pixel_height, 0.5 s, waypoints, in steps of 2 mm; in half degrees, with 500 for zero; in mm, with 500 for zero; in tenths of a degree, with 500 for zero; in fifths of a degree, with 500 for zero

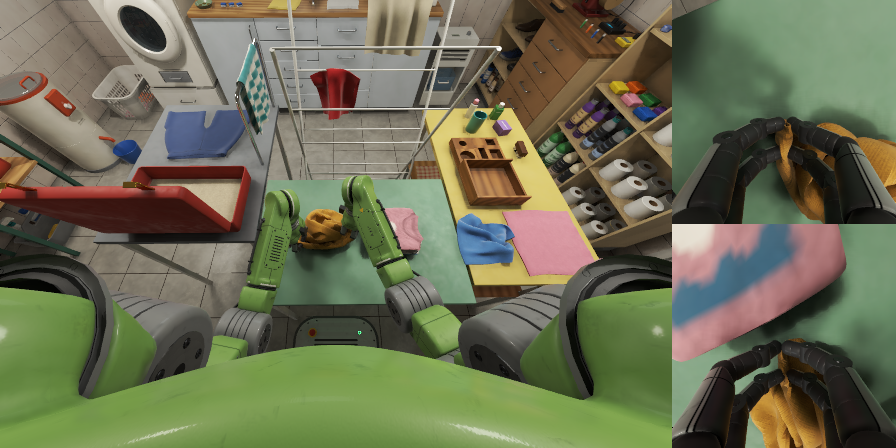R 60 745 368, 0 100 2, -44 2 -90, 0, tips 18 -9 145, 18 5 144, -18 9 144, -18 -7 145. L -141 745 320, 0 100 2, 33 -2 94, 0, tips 18 9 144, 18 -7 143, -18 -7 143, -18 10 144. Base. Head 0 62. Camera 1596, 0 88 47, 100 0 0

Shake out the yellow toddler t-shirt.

R351221456510490499500t500522487i500471481m500469481r500531481 L292232457511492499500t500480489i500527484m500528483r500471483 B501499500 E497498
